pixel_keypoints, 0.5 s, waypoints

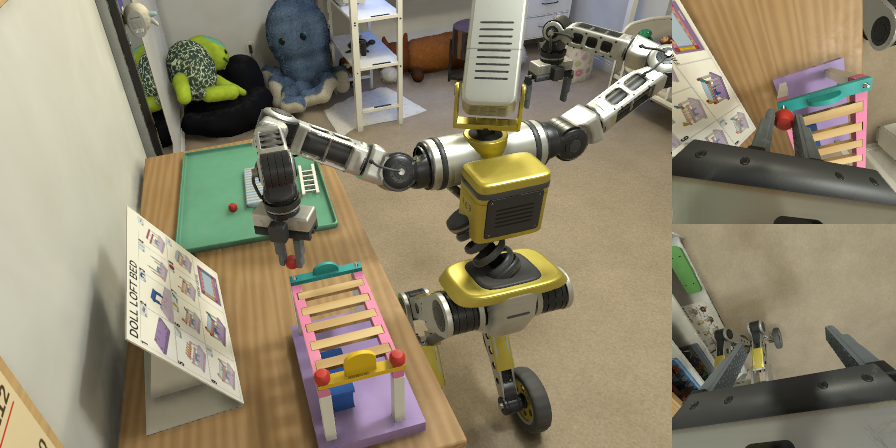R 621 -368 1573, 8 80 60, 97 -20 14, 110. L -88 71 1049, 8 80 60, 96 11 -27, 25. Base. Camera 913, -8 -80 -60

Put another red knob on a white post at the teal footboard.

L448493512461566515451564507 B500500500
